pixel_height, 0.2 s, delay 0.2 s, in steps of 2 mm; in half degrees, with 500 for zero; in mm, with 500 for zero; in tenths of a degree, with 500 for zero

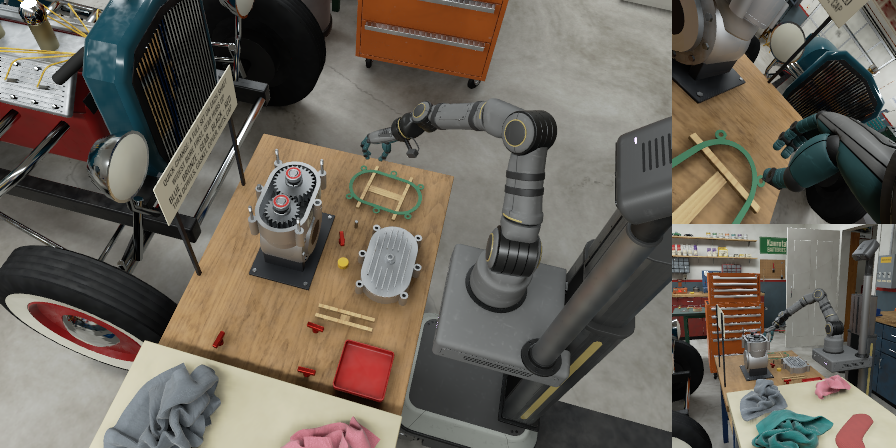R 116 1181 1037, -10 99 3, -96 -10 28, 23, tips 13 21 105, 20 57 105, 5 57 105. Base. Camera 2028, 1 83 56, 100 -1 0

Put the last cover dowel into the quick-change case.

R372156424500500500499t500500500i500501500m500500500 B501600502
